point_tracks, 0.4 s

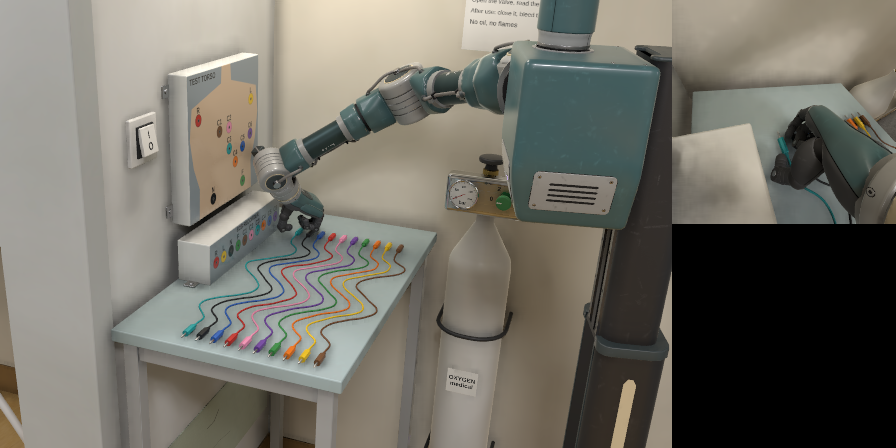R -88 14 1764, -21 77 60, 86 -15 49, 16, tips 17 25 107, 17 68 108, 6 43 74, -10 40 66, -22 39 60. Base. Camera 656, 4 -93 -36
0: (306.1, 187.5, 1.692)
1: (289.4, 230.5, 1.756)
2: (303.3, 228.1, 1.773)
3: (0.017, 0.025, 0.107)
4: (0.017, 0.068, 0.108)
5: (0.006, 0.043, 0.074)
6: (-0.010, 0.040, 0.066)
7: (-0.022, 0.039, 0.060)
base: (0.000, 0.000, 0.000)

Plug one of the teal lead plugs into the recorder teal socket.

0: (306.1, 191.2, 1.694)
1: (289.5, 234.1, 1.758)
2: (303.3, 231.7, 1.775)
4: (0.017, 0.069, 0.108)
7: (-0.021, 0.039, 0.060)
